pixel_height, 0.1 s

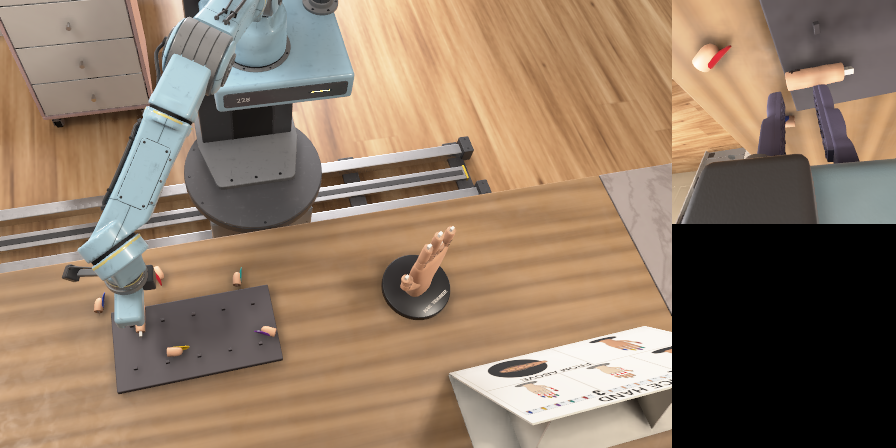R -251 1074 443, 0 100 1, 17 1 -99, 24. Base. Camera 1129, 9 87 49, 100 -10 0

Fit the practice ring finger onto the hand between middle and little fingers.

R136297052500500500540
